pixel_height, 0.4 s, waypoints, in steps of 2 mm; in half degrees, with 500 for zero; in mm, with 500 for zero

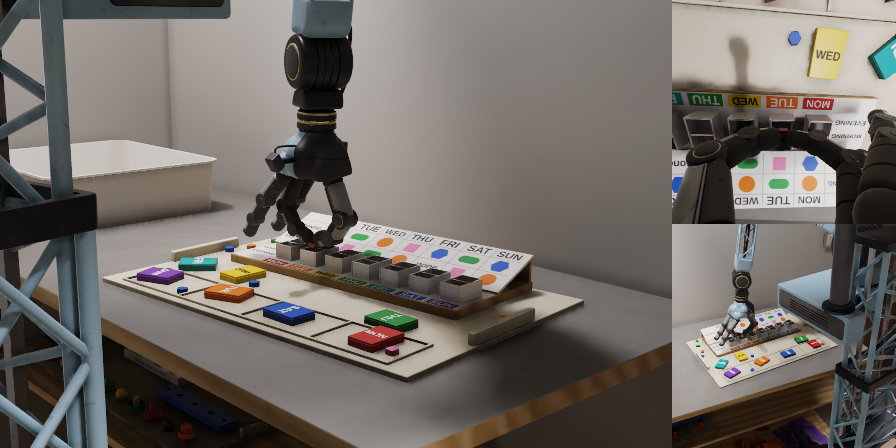R -35 342 1419, -3 100 4, -73 -5 68, 6, tips 0 -16 158, 30 112 167, 0 13 160, -30 111 168. Camera 1199, 0 22 98, 100 0 0

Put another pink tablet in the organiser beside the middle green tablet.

R312243427500500500497t500502499i500500500m500499499r500506495
